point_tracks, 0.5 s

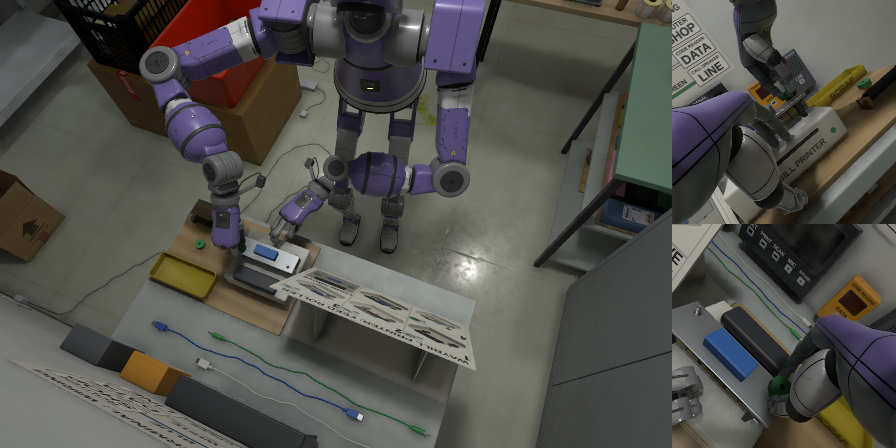R -242 57 1085, 5 44 90, -14 89 -43, 11, tips 16 28 124, 15 65 126, 7 44 68, -10 40 60. L -135 26 1156, -31 73 61, 62 -34 71, 60, tips 15 -9 124, 24 -85 126, 6 -85 125, -10 -40 66. Base. Camera 1086, -6 -45 -89
0: (225.9, 224.7, 0.978)
1: (240.6, 239.9, 1.092)
2: (237.7, 251.1, 1.079)
3: (0.016, 0.028, 0.124)
4: (0.015, 0.065, 0.126)
5: (0.007, 0.044, 0.068)
6: (-0.010, 0.040, 0.060)
10: (295.9, 198.4, 1.083)
11: (294.9, 227.5, 1.185)
12: (274.0, 238.0, 1.128)
13: (0.015, -0.009, 0.124)
14: (0.024, -0.085, 0.126)
15: (0.006, -0.085, 0.125)
16: (-0.010, -0.040, 0.066)
base: (0.000, 0.000, 0.000)

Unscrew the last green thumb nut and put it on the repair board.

0: (225.5, 224.7, 0.979)
1: (236.8, 243.0, 1.090)
2: (240.9, 248.7, 1.082)
3: (0.016, 0.038, 0.122)
4: (0.017, 0.053, 0.122)
5: (0.007, 0.044, 0.063)
6: (-0.010, 0.041, 0.057)
10: (296.0, 200.3, 1.087)
11: (294.1, 229.4, 1.185)
12: (277.0, 238.5, 1.140)
15: (0.006, -0.076, 0.124)
16: (-0.010, -0.041, 0.066)
